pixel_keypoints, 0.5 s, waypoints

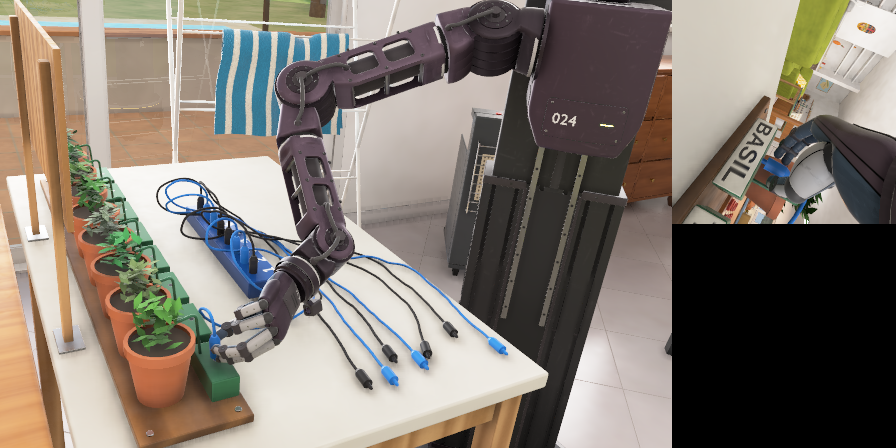R -143 149 804, -92 36 -14, 29 40 -87, 20, tips 12 23 104, 20 56 105, 6 56 105, -8 34 51, -18 33 46. Base. Camera 536, 9 -91 -40

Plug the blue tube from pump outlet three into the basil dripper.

R442554438384649491384673494t500500500i500499500m500499500r500500504l501500503 B500500500
